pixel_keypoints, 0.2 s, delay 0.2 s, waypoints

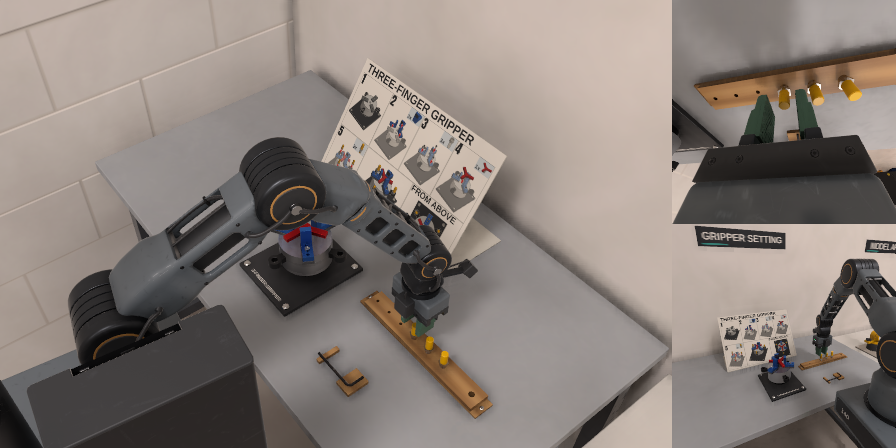R 151 178 1349, 2 69 72, 60 57 -56, 29. Base. Camera 1162, -1 -70 -72

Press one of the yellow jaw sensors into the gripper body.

R583588511570637510588661510 B500500500
